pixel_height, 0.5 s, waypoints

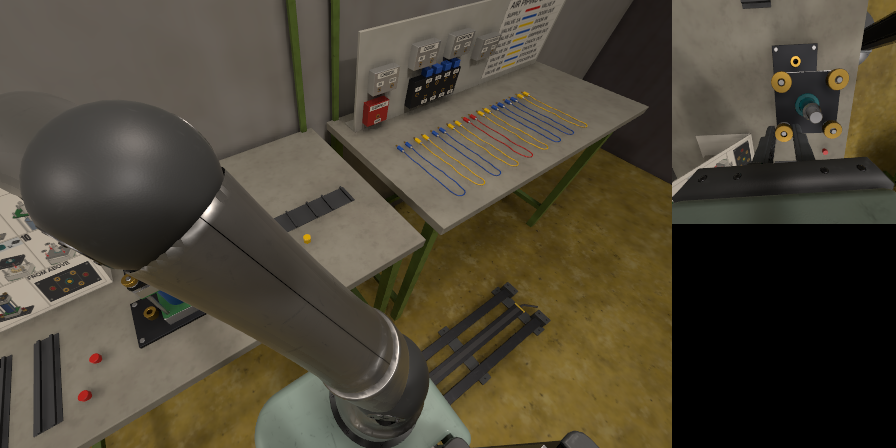R -413 471 312, 0 100 0, 58 0 -82, 23. Base. Camera 679, 0 78 63, 100 0 0

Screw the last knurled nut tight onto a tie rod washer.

R120250208500584500477 B500500500
